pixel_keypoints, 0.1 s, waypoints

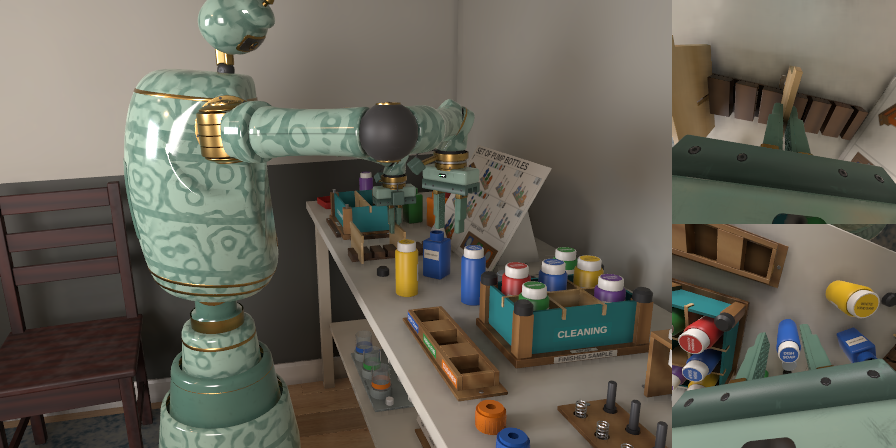R 234 2 1200, 3 96 27, -64 -18 74, 40. L 164 13 1626, 4 96 26, 98 -9 16, 5. Base. Camera 1325, -4 -96 -27

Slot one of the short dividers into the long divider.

R613414500 L556426497560488497554489498 B499500501
